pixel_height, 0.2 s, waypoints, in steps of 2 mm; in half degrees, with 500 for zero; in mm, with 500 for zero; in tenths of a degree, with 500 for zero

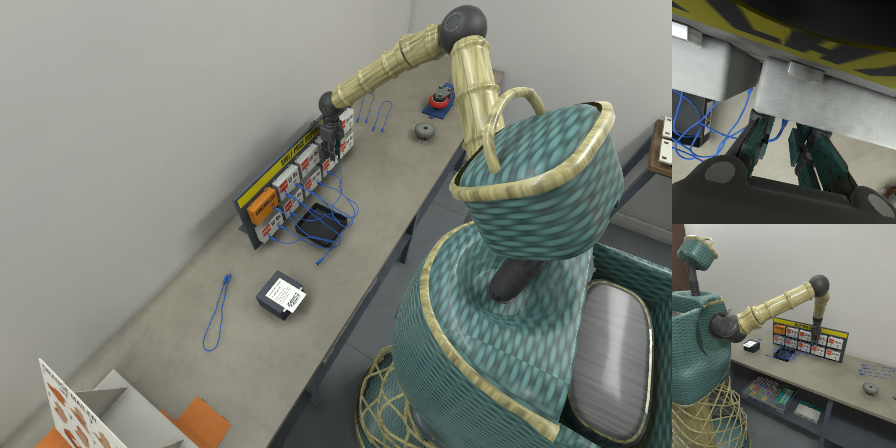R -53 940 1054, -3 100 3, 54 -1 84, 26. Base. Camera 1912, -3 81 59, 100 4 0

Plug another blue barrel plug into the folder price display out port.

R331152486500500500500 B500500500
